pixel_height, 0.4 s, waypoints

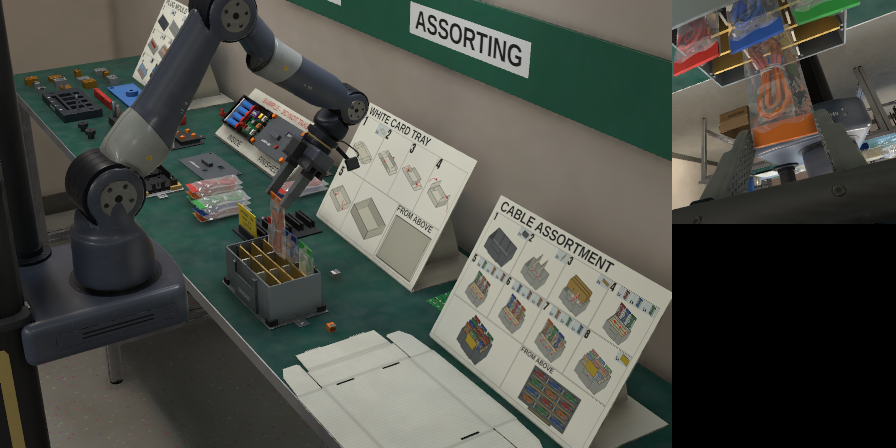R -115 776 1716, -59 74 -31, 45 0 -89, 55. Base. Camera 1000, 0 44 90, 100 0 0

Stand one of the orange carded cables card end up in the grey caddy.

R279213186500500500497 B500500500
